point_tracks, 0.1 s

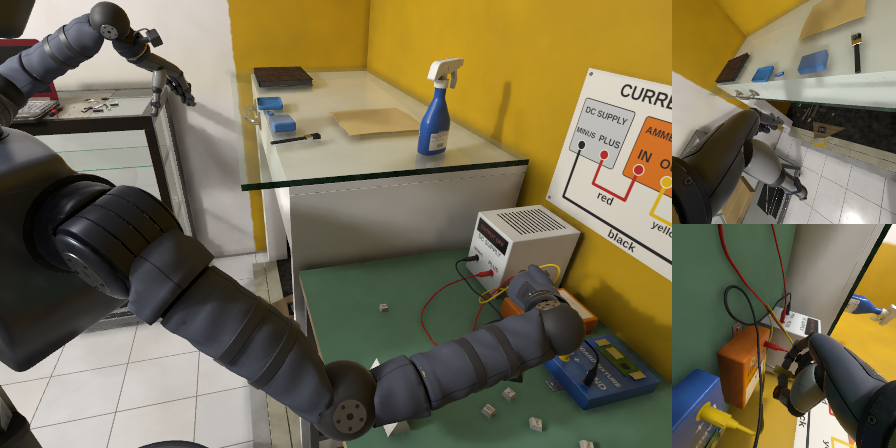R 403 145 743, 78 18 60, -47 -46 75, 0, tips 19 35 106, 19 56 107, 7 45 62, -10 43 56, -22 42 51. L -409 -296 980, -2 86 52, -47 45 -76, 96, tips 15 12 123, 21 -106 124, 4 -106 125, -13 -107 122, -28 -104 102. Camera 599, 2 -86 -52
0: (514.1, 294.3, 0.671)
1: (550.5, 301.9, 0.735)
2: (541.1, 295.3, 0.750)
3: (0.019, 0.035, 0.106)
4: (0.019, 0.056, 0.107)
5: (0.007, 0.045, 0.062)
6: (-0.010, 0.043, 0.056)
7: (-0.022, 0.042, 0.051)
10: (162.6, 54.2, 0.918)
11: (153.9, 110.9, 0.936)
12: (190.0, 100.7, 1.024)
13: (0.015, 0.012, 0.123)
14: (0.021, -0.106, 0.124)
15: (0.004, -0.106, 0.125)
16: (-0.013, -0.107, 0.122)
17: (-0.028, -0.104, 0.102)

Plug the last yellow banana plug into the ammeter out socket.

0: (511.8, 299.5, 0.677)
1: (548.0, 306.5, 0.742)
2: (538.9, 300.0, 0.757)
3: (0.019, 0.041, 0.104)
4: (0.020, 0.050, 0.103)
6: (-0.011, 0.043, 0.055)
10: (162.5, 54.2, 0.918)
11: (153.8, 110.9, 0.936)
12: (189.9, 100.7, 1.024)
